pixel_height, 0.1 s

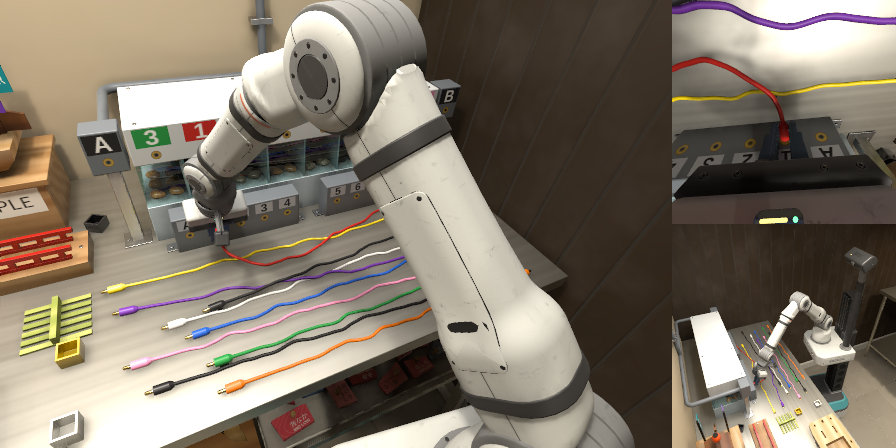R -212 563 595, -15 94 31, -91 -1 -42, 13. Base. Camera 615, 5 65 75, 100 -7 0

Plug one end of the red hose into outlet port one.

R216230051501500500487 B500500500
